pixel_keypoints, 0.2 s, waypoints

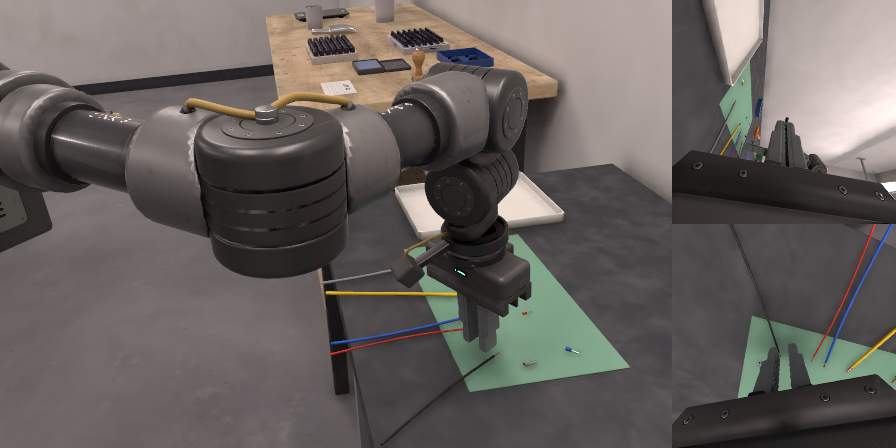R 169 130 711, 16 84 52, -60 -33 73, 14. L 30 -83 958, 92 11 -38, -8 -88 -46, 1. Camera 494, -8 -88 -46

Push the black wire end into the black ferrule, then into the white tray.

R640556492656689492634669492 L451412500517413501518427499
